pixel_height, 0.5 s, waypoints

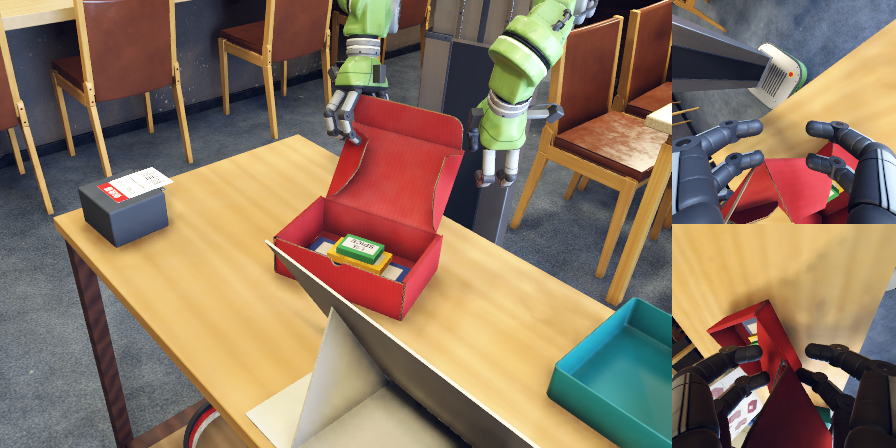R 63 505 1021, 1 91 -40, 77 25 59, 41, tips 19 -28 131, 18 29 131, -18 20 143, -18 -24 137. L 269 489 923, 3 90 43, 5 43 -90, 41, tips 19 29 131, 18 -29 131, -18 -29 130, -18 31 127. Base. Camera 672, 2 56 83, 100 -4 0

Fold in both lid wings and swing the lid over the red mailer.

R360142164496500502501t500500500i500500500m499496499r500503500 L488204172472520512501t500500500i500500500m500500500r500497504 B500500500
